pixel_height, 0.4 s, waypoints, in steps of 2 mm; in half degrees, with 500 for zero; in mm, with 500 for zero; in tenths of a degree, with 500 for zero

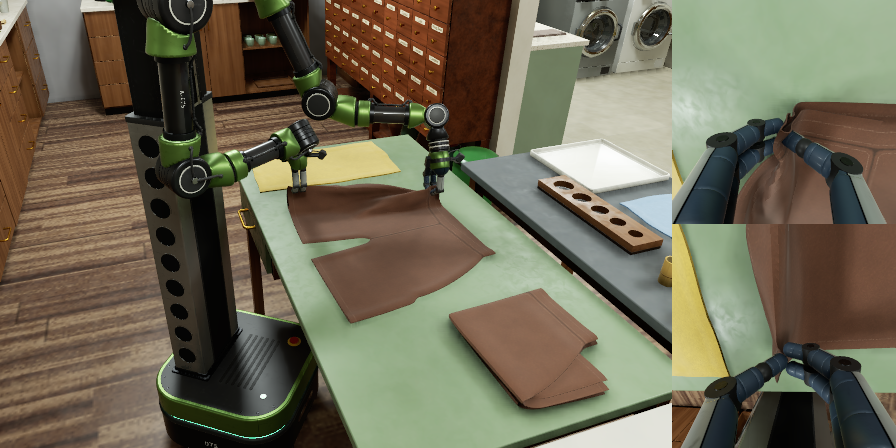R -117 798 1525, -4 98 19, 24 19 -95, 0, tips 0 -5 141, 12 8 144, -12 9 144. L 301 837 1570, -4 98 18, 25 19 -95, 0, tips 0 5 141, 12 -9 145, -12 -9 145. Base. Camera 1687, 0 52 85, 100 0 0

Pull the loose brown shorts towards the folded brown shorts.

R299178464508503502500t500511495i500490496m500489495 L433188431508504502500t500487494i500513494m500512494 B500500500
